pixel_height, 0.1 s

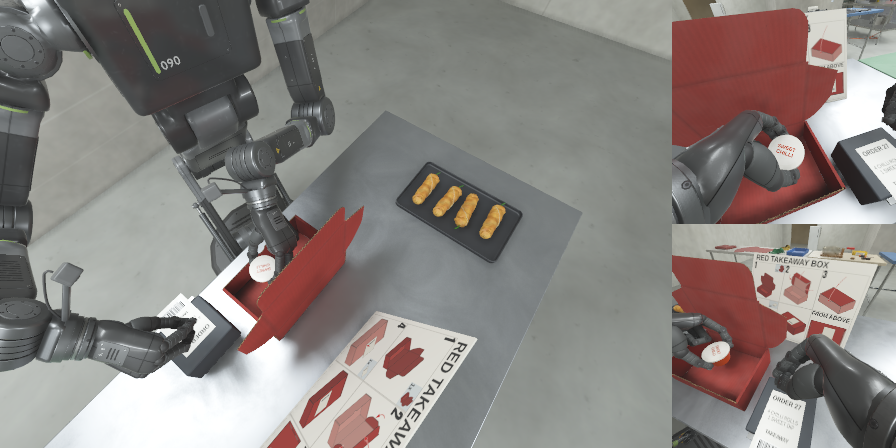R -265 580 114, 34 82 46, 81 0 -58, 0, tips 15 41 124, 24 50 125, 7 50 125, -10 41 61, -22 40 55. L -147 619 233, -32 85 -42, -79 0 61, 44, tips 15 -16 124, 24 -75 125, 6 -74 125, -10 -42 56, -22 -41 51. Base. Camera 747, 0 87 48, 100 0 0

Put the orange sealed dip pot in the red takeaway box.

R186324167t500504498i499498499m500498499r500500501l500500500 L258288094500500500485t501488499i499506500m500505499r500500500l500500500
